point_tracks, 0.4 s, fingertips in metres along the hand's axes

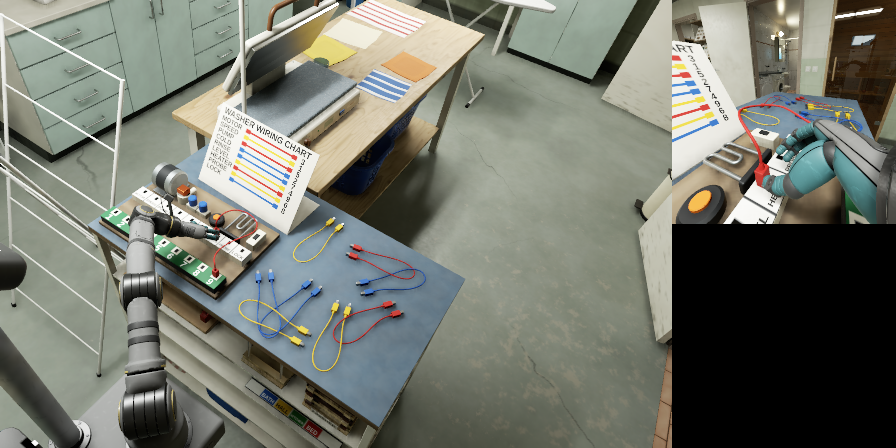R -393 21 1504, 31 4 95, 88 36 -30, 31, tips 13 17 104, 18 60 105, 3 61 105. Base. Camera 2156, 12 -67 -73
0: (186.9, 228.6, 1.390)
1: (203.4, 226.9, 1.511)
2: (216.3, 232.8, 1.496)
3 thumb: (0.013, 0.017, 0.104)
4 index: (0.018, 0.060, 0.105)
5 middle: (0.003, 0.061, 0.105)
base: (0.000, 0.000, 0.000)

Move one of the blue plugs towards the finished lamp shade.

0: (194.9, 221.0, 1.342)
1: (211.9, 216.0, 1.463)
2: (226.3, 217.3, 1.446)
4 index: (0.018, 0.061, 0.105)
